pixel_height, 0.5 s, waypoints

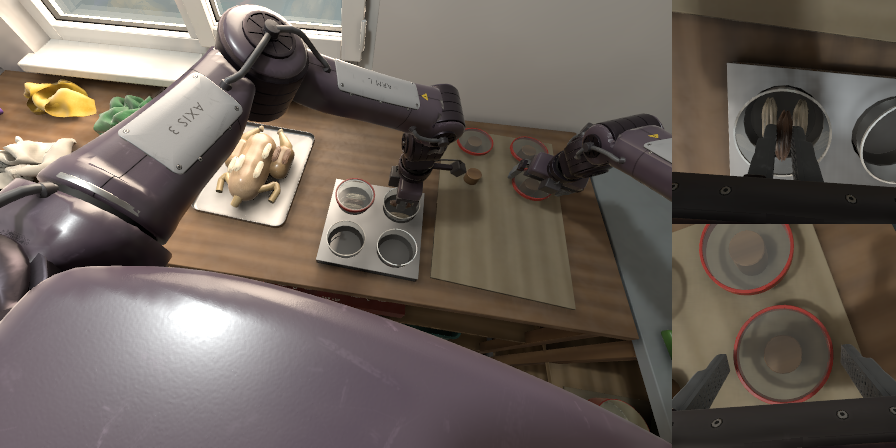R 517 612 442, 19 91 36, 88 0 -47, 110. L 162 609 382, 0 100 0, -20 0 -98, 14. Base. Camera 662, 0 89 47, 100 0 0

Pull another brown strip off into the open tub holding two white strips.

R532183034500500500480 L399205034501500500515 B500500500
